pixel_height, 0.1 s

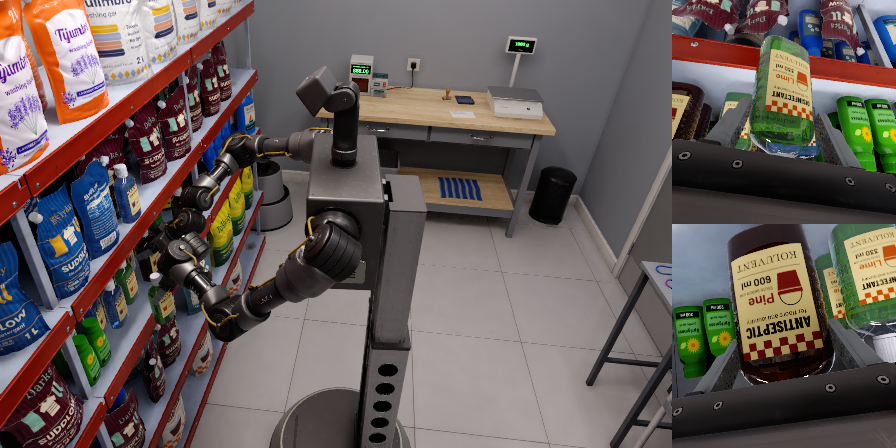R -596 1023 1316, -81 59 8, -10 1 -100, 94. L -486 1035 1110, -56 83 -1, -13 -10 -99, 72. Base. Camera 1154, 2 56 82, 100 -4 0

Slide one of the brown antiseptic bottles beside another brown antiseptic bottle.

R145247132500501501490 L161291121500500500492 B500500500
